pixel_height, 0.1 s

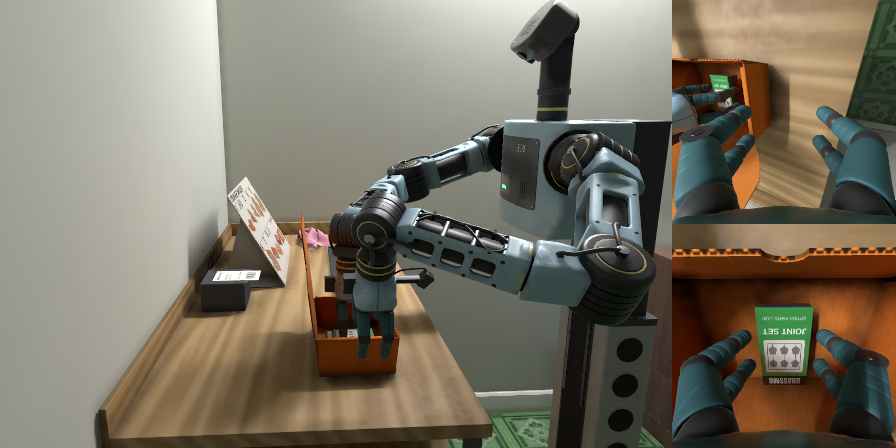R 27 453 990, 0 100 1, 7 1 -100, 67, tips 19 -41 130, 19 41 131, -19 42 131, -19 -41 131. L 55 360 788, -3 93 38, 6 38 -92, 67, tips 19 41 131, 19 -42 131, -19 -42 131, -19 42 131. Base. Camera 490, 0 22 98, 100 1 0

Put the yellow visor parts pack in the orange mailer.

R349323055500500500501t500500500i500500500m500500500r500500500 L369331130500500500501t500500500i500500500m500500500r500501500 B500500500
